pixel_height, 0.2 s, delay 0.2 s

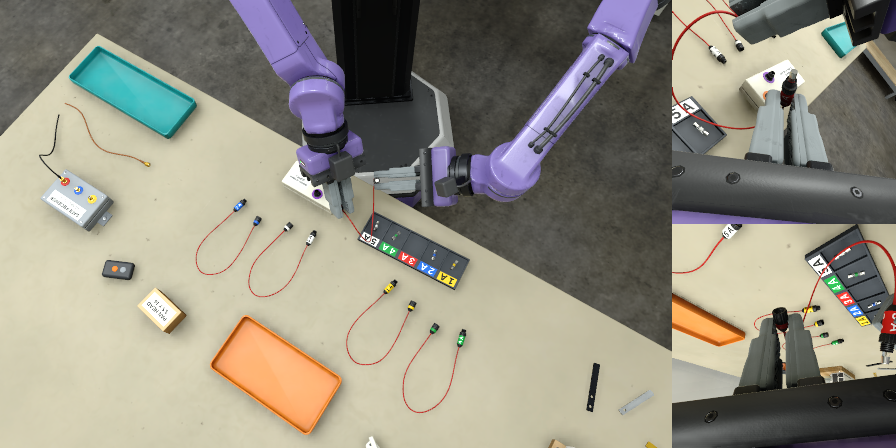R -39 829 342, 13 85 -52, 86 17 49, 11. L 33 840 394, -92 37 13, -4 -42 91, 9. Camera 955, -5 93 35, 100 6 0

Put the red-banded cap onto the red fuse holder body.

R348186162473520486489 L382179115500500500491
